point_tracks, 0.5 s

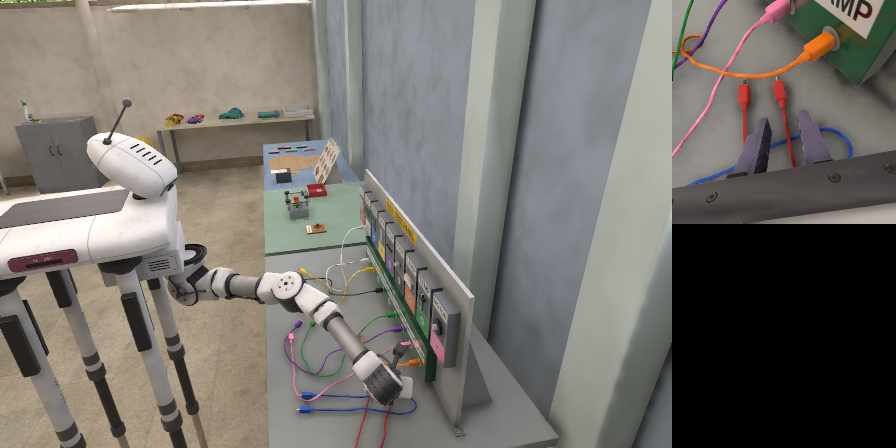R 150 424 1074, 22 35 91, 96 7 -26, 30. Base. Camera 879, -4 -91 -42
0: (387.3, 383.6, 0.965)
1: (382.4, 381.3, 1.081)
2: (401.2, 384.6, 1.068)
base: (0.000, 0.000, 0.000)

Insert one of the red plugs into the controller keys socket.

0: (389.1, 379.1, 0.997)
1: (384.3, 377.6, 1.112)
2: (400.2, 379.9, 1.102)
